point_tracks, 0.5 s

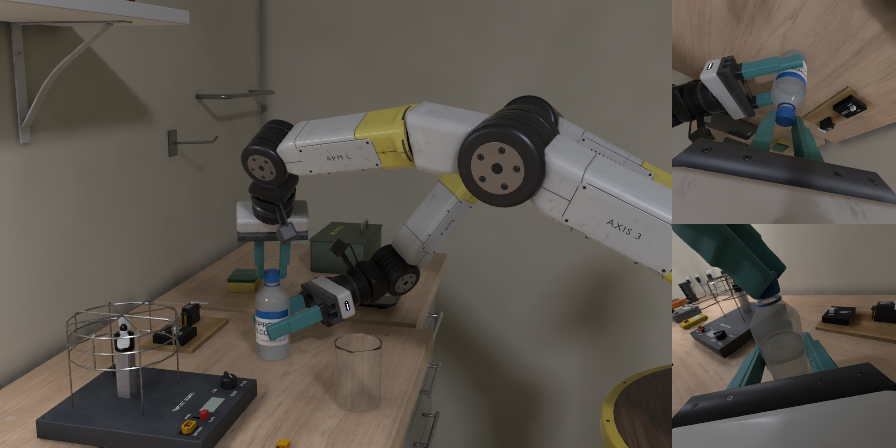R -118 174 1276, -86 34 -37, -45 -18 87, 55. L -109 77 1262, -7 69 72, -99 2 -12, 26. Camera 491, 0 -98 -21
0: (327.0, 298.0, 1.320)
1: (274.7, 331.2, 1.243)
2: (258.5, 318.1, 1.308)
10: (271.5, 219.4, 1.176)
11: (257.1, 268.8, 1.259)
12: (284.4, 268.0, 1.265)

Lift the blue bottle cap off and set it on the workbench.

0: (327.1, 298.3, 1.320)
1: (274.1, 331.0, 1.245)
2: (258.9, 318.6, 1.306)
10: (283.7, 218.6, 1.181)
11: (264.6, 268.9, 1.258)
12: (275.8, 267.6, 1.266)
